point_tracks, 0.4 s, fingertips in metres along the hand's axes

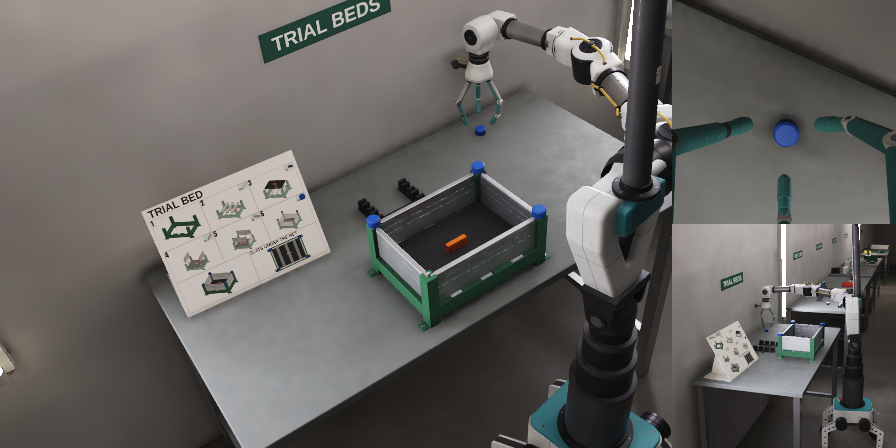R 447 -333 2270, 13 74 66, 91 -35 22, 74, tips 0 -43 199, 37 22 200, -37 22 200. Base. Camera 1368, -14 -74 -66
0: (477.9, 83.4, 2.191)
1: (464.8, 121.5, 2.260)
2: (490.7, 111.9, 2.280)
3 thumb: (0.000, -0.043, 0.199)
4 index: (0.037, 0.022, 0.200)
5 middle: (-0.037, 0.022, 0.200)
base: (0.000, 0.000, 0.000)

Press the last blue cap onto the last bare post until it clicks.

0: (478.4, 83.7, 2.194)
1: (465.8, 121.7, 2.264)
2: (491.6, 111.9, 2.283)
3 thumb: (0.000, -0.044, 0.199)
4 index: (0.037, 0.021, 0.199)
5 middle: (-0.037, 0.022, 0.199)
